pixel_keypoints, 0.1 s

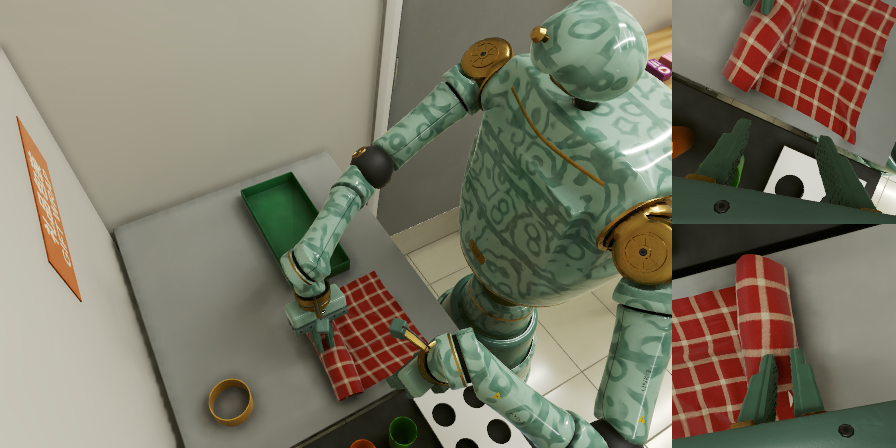R -23 243 1016, 15 81 56, -88 36 -29, 14. L 129 266 909, -26 34 90, 76 -51 41, 60. Base. Camera 1026, 1 -61 -79

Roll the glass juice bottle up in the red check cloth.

R486608509502667508487677508 L597707500 B500500500
